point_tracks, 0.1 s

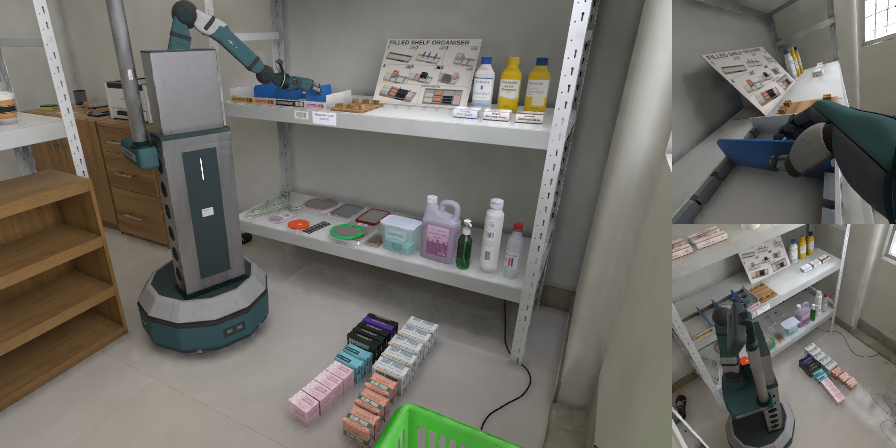R -93 -577 1951, 46 14 88, 87 15 -48, 20, tips 14 29 124, 24 64 126, 6 63 125. Base. Camera 1253, -1 -92 -40
0: (299.2, 78.9, 1.846)
1: (309.9, 90.6, 1.961)
2: (317.6, 90.6, 1.942)
3: (0.014, 0.029, 0.124)
4: (0.024, 0.064, 0.126)
5: (0.006, 0.063, 0.125)
base: (0.000, 0.000, 0.000)

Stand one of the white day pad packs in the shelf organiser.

0: (299.1, 78.8, 1.846)
1: (308.7, 90.5, 1.964)
2: (318.8, 90.6, 1.939)
3: (0.015, 0.023, 0.124)
4: (0.024, 0.070, 0.125)
5: (0.006, 0.070, 0.125)
